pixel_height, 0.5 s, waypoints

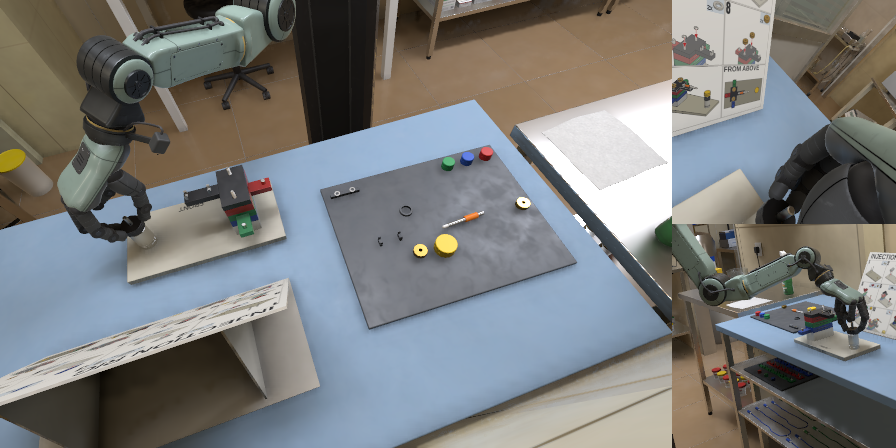R -390 512 333, 0 100 -1, -76 0 -65, 28, tips 19 32 148, 31 79 149, 8 79 150, -13 51 67. Base. Camera 600, -4 85 53, 100 4 0

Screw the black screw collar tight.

R129222087501579500486t502515496i499493498m499491497r500500500 B500500500
